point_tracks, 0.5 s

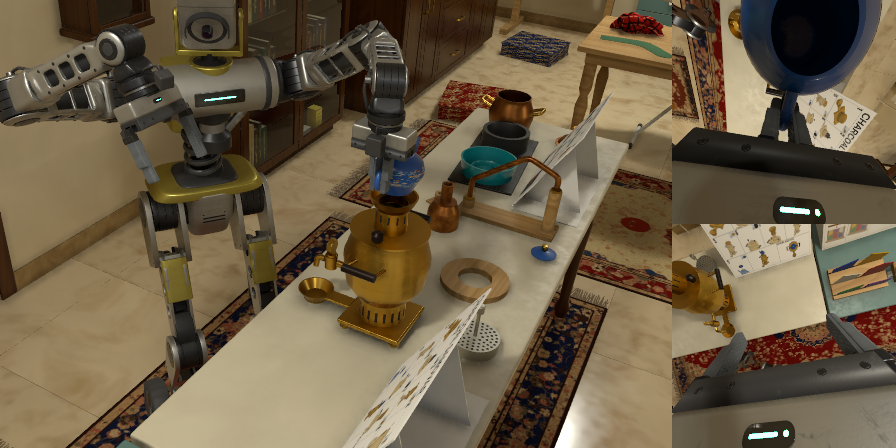R -270 -104 1247, 38 89 25, -52 43 -74, 110. L 83 -75 1404, -5 85 52, 87 30 -39, 12. Base. Camera 1056, 5 -85 -52
0: (143.9, 95.2, 1.217)
1: (200.4, 147.9, 1.295)
2: (148.4, 176.2, 1.199)
10: (384.0, 125.9, 1.342)
11: (385.9, 186.2, 1.398)
12: (371.0, 181.6, 1.411)
base: (0.000, 0.000, 0.000)

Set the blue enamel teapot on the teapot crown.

0: (144.0, 95.2, 1.217)
1: (200.5, 147.8, 1.296)
2: (148.5, 176.1, 1.199)
10: (382.1, 141.3, 1.356)
11: (381.6, 199.1, 1.416)
12: (372.3, 196.2, 1.424)
